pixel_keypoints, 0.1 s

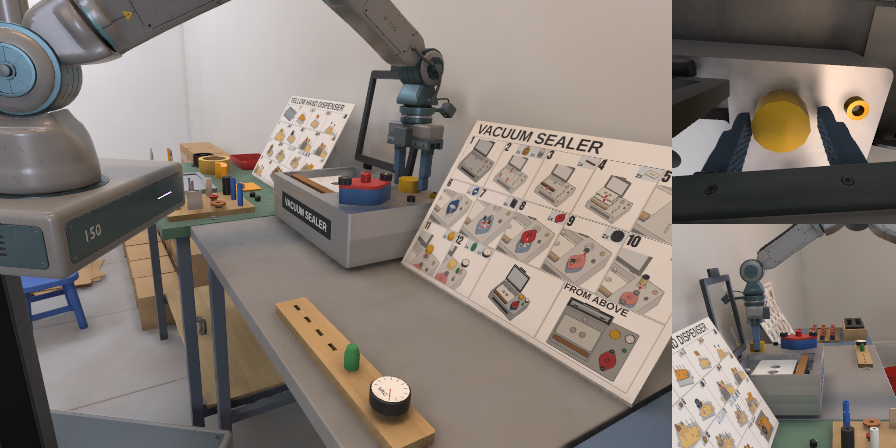R 156 -89 916, -4 95 32, 60 27 -75, 57. Camera 337, 3 -95 -32

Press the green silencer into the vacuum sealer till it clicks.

R579340496561423496588433496
